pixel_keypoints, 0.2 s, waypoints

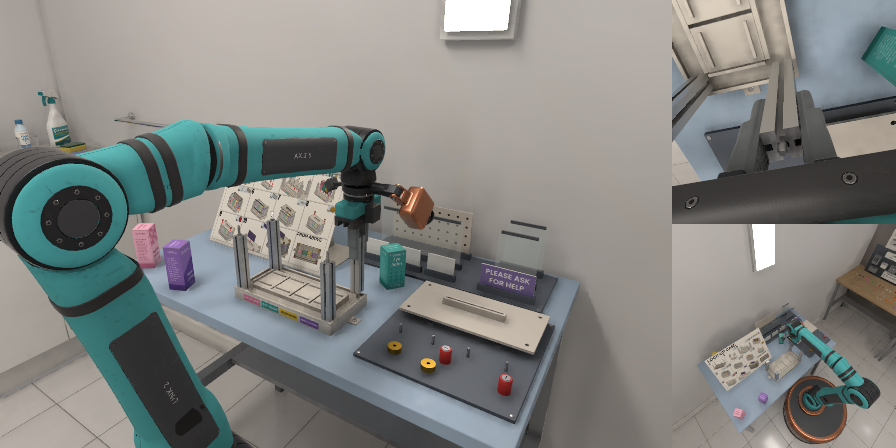R 47 58 983, 0 93 37, 57 -31 76, 22. Base. Camera 1377, -1 -93 -37

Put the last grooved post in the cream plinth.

R522472508519552516524547499 B500500500
